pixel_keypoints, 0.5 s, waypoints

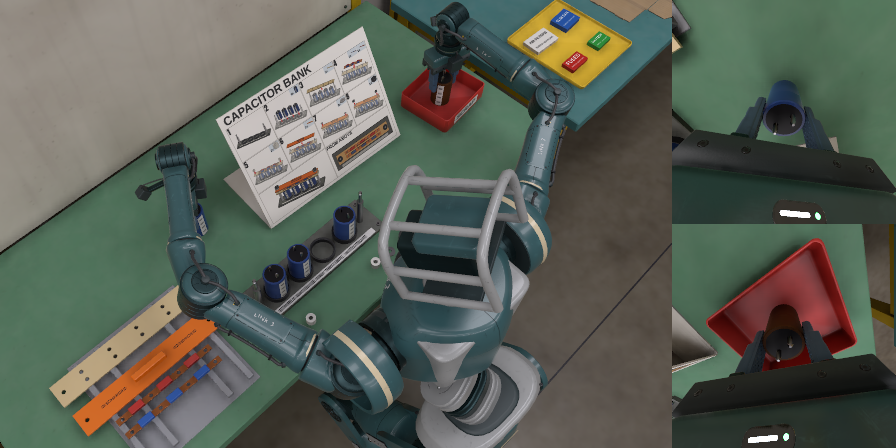R 274 -364 1774, 2 53 85, 86 -44 25, 49. L -327 -22 1581, 1 53 85, -15 -84 53, 49. Base. Camera 1394, -1 -52 -85

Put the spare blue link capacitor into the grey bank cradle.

R610236500591297499619278501 L347439499357468498358500501 B500500500
